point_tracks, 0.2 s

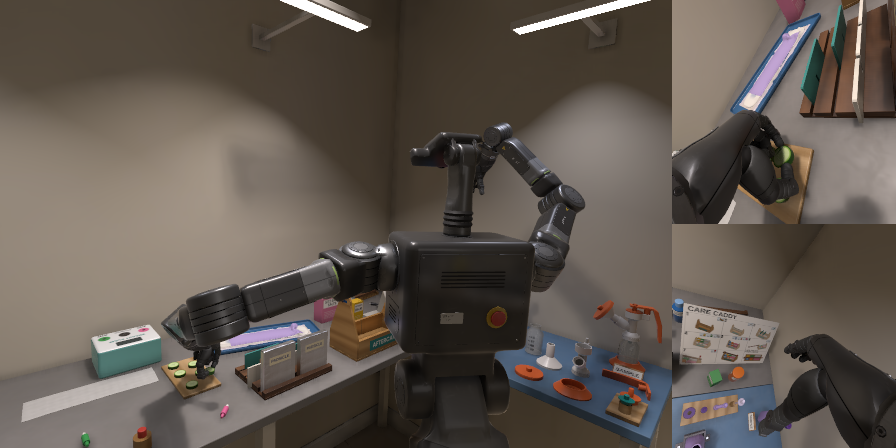R 511 -122 1347, -3 99 12, -13 -13 98, 96, tips 15 -12 123, 21 106 124, 4 106 125, -13 107 122, -28 104 102. L -358 423 1028, -2 99 15, -14 14 -98, 14, tips 17 -25 106, 17 -66 108, 6 -44 73, -10 -41 65, -21 -40 58. Base. Camera 597, 3 -99 -13
0: (475.3, 157.3, 1.332)
1: (480.8, 190.7, 1.290)
2: (465.2, 189.5, 1.404)
3: (0.015, -0.012, 0.123)
4: (0.021, 0.106, 0.124)
5: (0.004, 0.106, 0.125)
6: (-0.013, 0.107, 0.122)
7: (-0.028, 0.104, 0.102)
10: (207.4, 332.2, 1.010)
11: (205.6, 375.4, 1.011)
12: (211.5, 368.8, 1.045)
13: (0.017, -0.025, 0.106)
14: (0.017, -0.066, 0.108)
15: (0.006, -0.044, 0.073)
16: (-0.010, -0.041, 0.065)
17: (-0.021, -0.040, 0.058)
base: (0.000, 0.000, 0.000)

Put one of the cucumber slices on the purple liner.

10: (207.1, 327.8, 1.034)
11: (205.8, 370.1, 1.035)
12: (210.6, 364.0, 1.068)
13: (0.017, -0.026, 0.106)
14: (0.017, -0.065, 0.108)
